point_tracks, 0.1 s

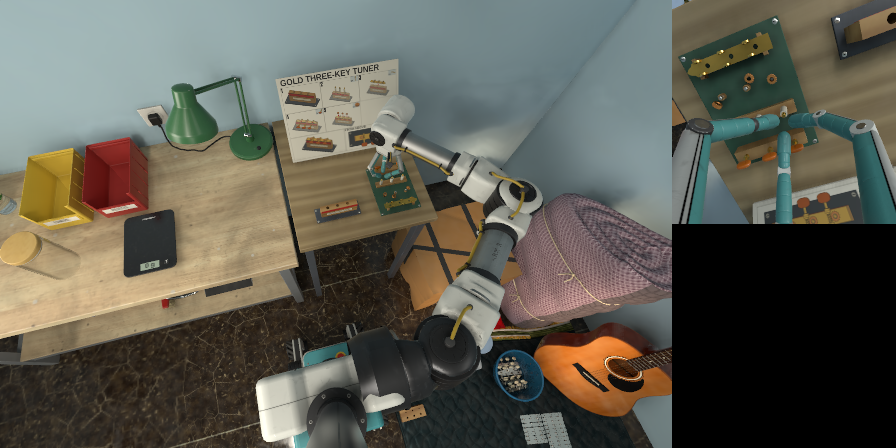R 164 -175 1142, 0 41 91, -81 -53 24, 12, tips 0 -13 198, 11 6 198, -11 6 198. Base. Camera 1049, 0 -41 -91
0: (386.8, 151.8, 1.033)
1: (386.0, 175.1, 1.138)
2: (378.1, 170.5, 1.146)
3: (0.000, -0.013, 0.198)
4: (0.011, 0.006, 0.198)
5: (-0.011, 0.006, 0.198)
base: (0.000, 0.000, 0.000)

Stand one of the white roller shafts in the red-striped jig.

0: (386.8, 151.8, 1.033)
1: (386.7, 175.5, 1.137)
2: (377.4, 170.1, 1.147)
3: (0.000, -0.015, 0.199)
4: (0.014, 0.008, 0.199)
5: (-0.014, 0.008, 0.199)
